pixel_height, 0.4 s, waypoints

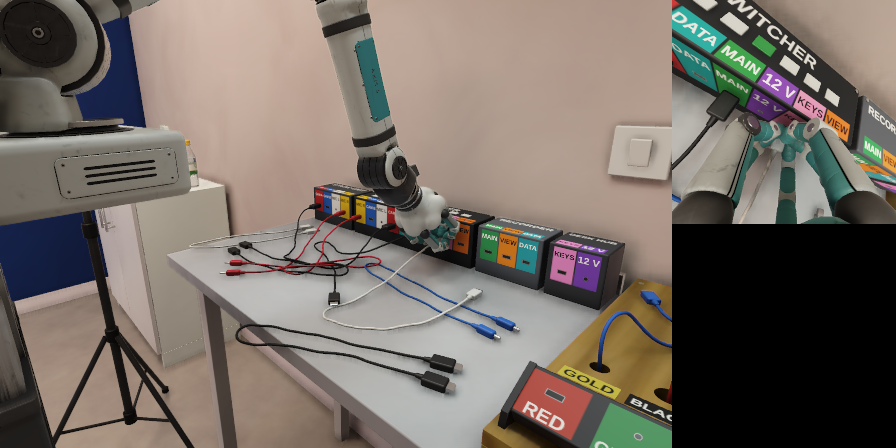R 217 287 824, 56 68 48, 44 25 -86, 9, tips 0 -10 142, 4 -1 139, 6 10 143, -4 16 144, -11 -11 144. Base. Camera 350, -1 29 96, 100 3 0

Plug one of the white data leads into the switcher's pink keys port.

R443233067500500499501t500493503i511498506m501502502r495495500l499508500 B500500500
